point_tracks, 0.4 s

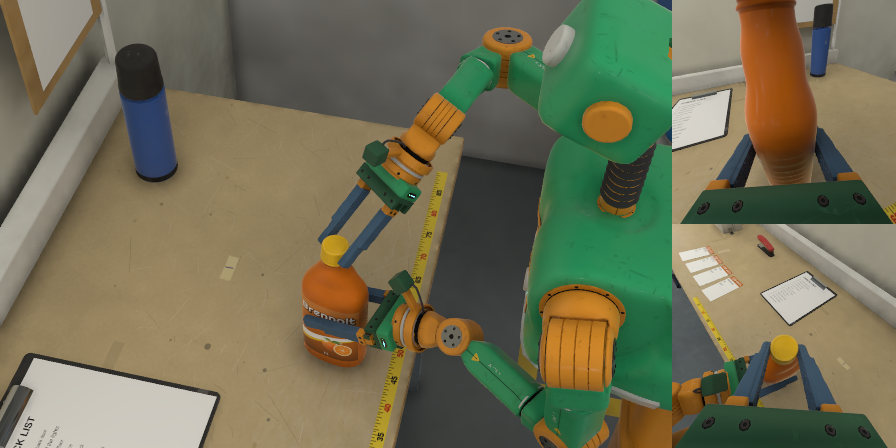R 2 33 1436, -59 76 26, -57 -63 53, 38. L -17 121 1547, -82 -15 55, 50 -65 57, 61. Camera 1354, 0 -65 -76
0: (389.0, 180.4, 1.404)
1: (348.4, 260.6, 1.420)
2: (324.6, 233.6, 1.451)
10: (392.1, 320.1, 1.482)
11: (337.2, 285.1, 1.570)
12: (309.7, 322.8, 1.524)

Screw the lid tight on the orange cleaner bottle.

0: (387.2, 181.5, 1.406)
1: (351.1, 266.1, 1.418)
2: (320.0, 230.8, 1.459)
10: (391.3, 320.5, 1.482)
11: (334.9, 287.7, 1.568)
12: (310.9, 320.8, 1.528)
